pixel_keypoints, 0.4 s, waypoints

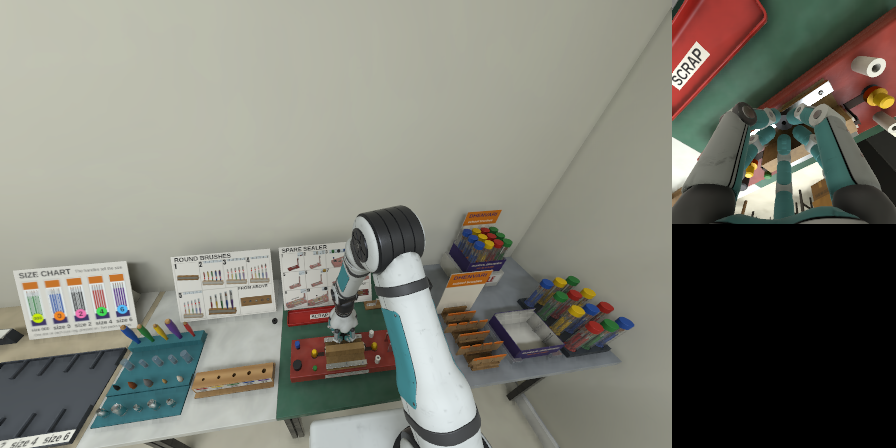R 28 426 874, 1 82 58, 9 57 -81, 24, tips 0 -20 147, 18 -6 146, 12 16 147, -11 16 147, -19 -6 147. Base. Camera 956, 0 -80 -60

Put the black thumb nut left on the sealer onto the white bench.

R506633504505651506507671494t500497500i503499500m501502501r498503500l497499500 B500500500
